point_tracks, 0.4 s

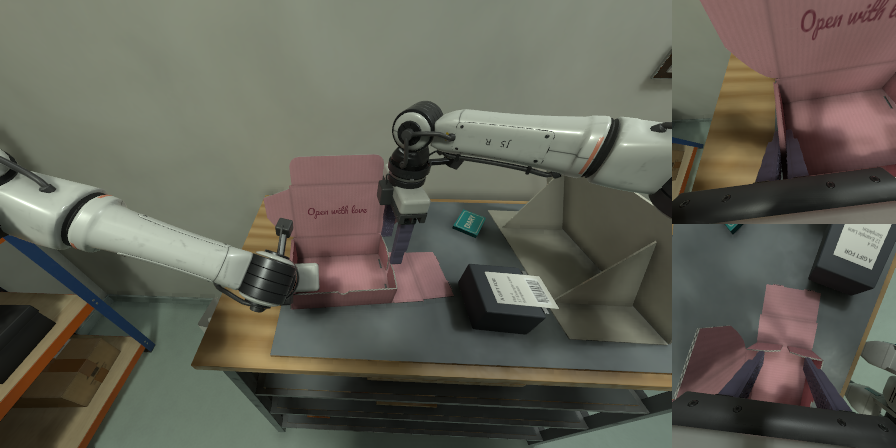R 123 45 541, 0 75 67, 8 66 -74, 72. L -102 130 577, -4 22 97, 100 -4 5, 9. Base. Head 0 42. Camera 521, 0 -74 -67
0: (400.2, 199.6, 0.461)
1: (385.5, 229.2, 0.575)
2: (395.7, 259.4, 0.507)
10: (283.8, 277.7, 0.460)
11: (298.1, 277.6, 0.578)
12: (285.9, 278.3, 0.576)
base: (0.000, 0.000, 0.000)
head: (-0.001, 0.734)

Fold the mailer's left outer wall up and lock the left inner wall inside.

0: (398.6, 210.2, 0.475)
1: (385.3, 237.7, 0.587)
2: (394.5, 266.8, 0.522)
10: (285.2, 277.6, 0.459)
11: (301.3, 277.9, 0.578)
12: (282.7, 278.6, 0.574)
